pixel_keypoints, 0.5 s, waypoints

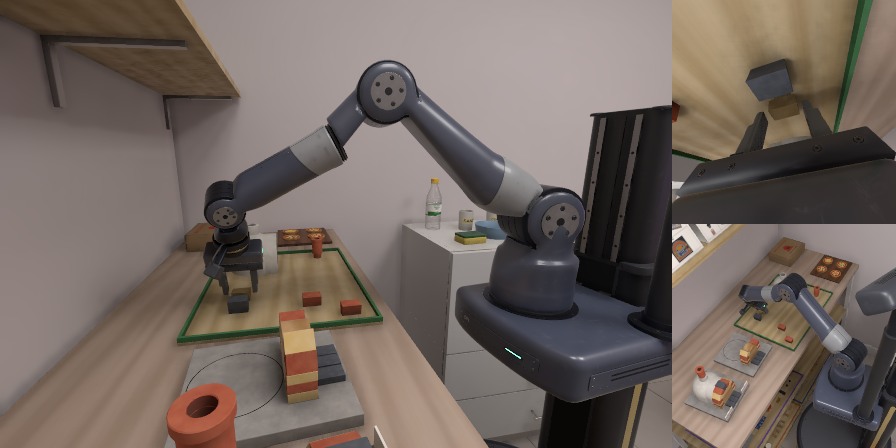R -214 141 721, -6 79 61, -99 5 -16, 52. Base. Camera 335, -1 -98 -22

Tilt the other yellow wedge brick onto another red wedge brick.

R398544510421599509389604508 B500500500
